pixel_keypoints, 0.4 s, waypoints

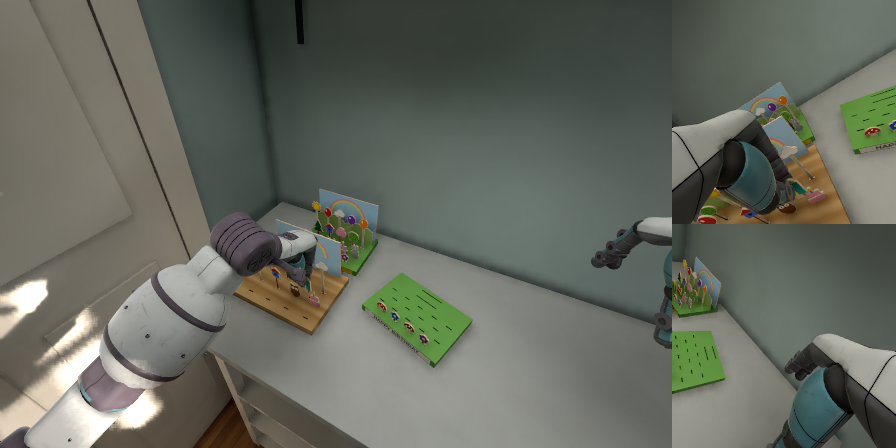R 444 102 461, 0 80 61, 13 -60 79, 119, tips 21 -14 152, 30 130 154, 6 130 155. L -75 123 733, 5 72 69, -40 65 -65, 0, tips 21 -46 154, 25 -64 155, 9 -56 79. Base. Head 7 37. Camera 684, 0 -79 -61

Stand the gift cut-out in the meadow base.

R847506500827661500768552500 L529533510527588509531578508t501487496i501507497m500501501
